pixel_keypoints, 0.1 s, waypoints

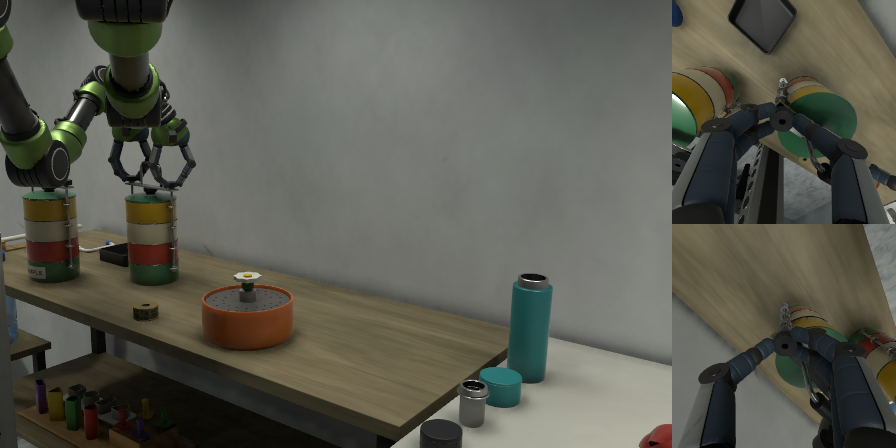R -399 -105 1695, -2 98 21, -92 6 -37, 17, tips 0 -18 144, 12 15 146, -12 16 146. L -519 -125 1778, -2 98 21, 100 2 -2, 17, tips 0 17 145, 12 -17 146, -12 -17 146. Base. Camera 1322, 2 -98 -21

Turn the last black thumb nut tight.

R336360501342434499333434502t500499500i500499500m500499500 L295355500301426500293425500t500501500i500501500m500501500 B500501500
